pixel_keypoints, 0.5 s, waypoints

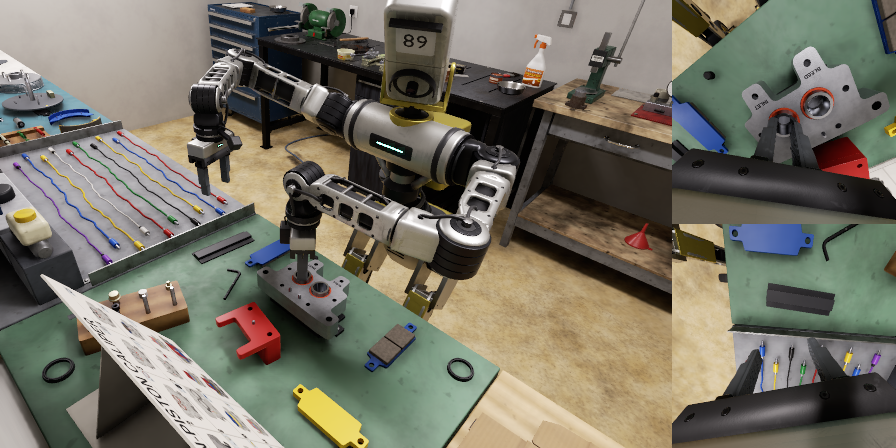R -293 -99 1039, -6 83 56, -42 49 -76, 64. L -70 96 884, -6 83 56, 4 56 -83, 20. Base. Camera 664, 6 -83 -56

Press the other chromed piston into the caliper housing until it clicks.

R375370500 L467506510 B500500500
